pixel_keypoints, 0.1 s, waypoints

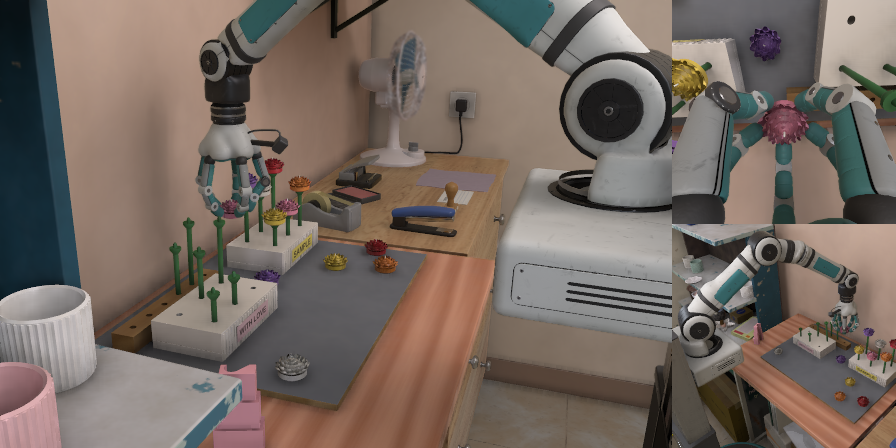R -186 -34 1196, -1 95 32, -97 7 -24, 44, tips 0 -29 147, 28 -9 146, 18 24 146, -18 24 146, -28 -9 146. Base. Camera 521, 1 -95 -32

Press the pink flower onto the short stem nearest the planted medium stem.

R391341423410449420379449430t500510495i486504493m492488494r510488494l512504495 B500500500
